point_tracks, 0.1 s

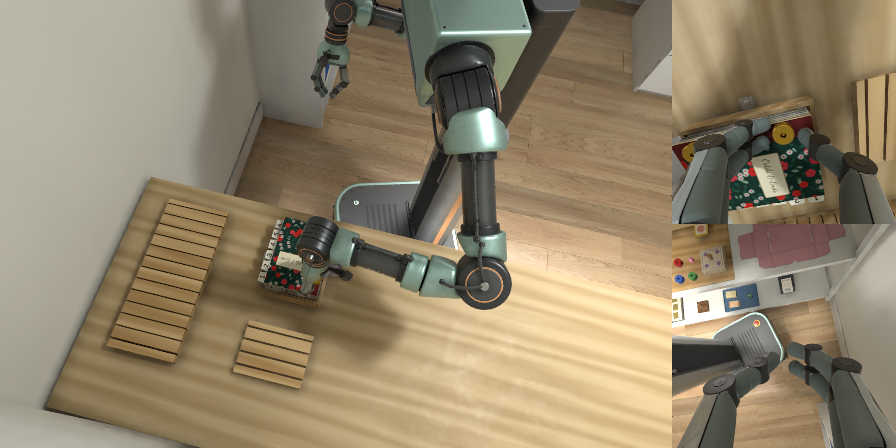R -22 -373 1457, -14 74 66, -94 -32 16, 8, tips 0 -13 146, 12 12 146, -12 12 147. L -47 129 1219, -5 42 90, -50 77 -39, 30, tips 0 24 146, 12 -22 147, -12 -24 147. Base. Camera 1245, 5 -42 -90
0: (333.1, 49.8, 1.378)
1: (332.0, 92.0, 1.455)
2: (322.7, 89.3, 1.459)
3: (0.000, -0.013, 0.146)
4: (0.012, 0.012, 0.146)
5: (-0.012, 0.012, 0.147)
10: (316.0, 259.5, 1.110)
11: (309.4, 286.5, 1.209)
12: (320.5, 269.2, 1.229)
13: (0.000, 0.024, 0.146)
14: (0.012, -0.022, 0.147)
15: (-0.012, -0.024, 0.147)
base: (0.000, 0.000, 0.000)

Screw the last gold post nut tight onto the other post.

0: (332.9, 49.8, 1.378)
1: (331.9, 92.0, 1.455)
2: (322.6, 89.3, 1.459)
3: (0.000, -0.013, 0.145)
10: (315.9, 258.9, 1.108)
11: (309.3, 286.1, 1.206)
12: (320.5, 268.7, 1.226)
14: (0.012, -0.023, 0.147)
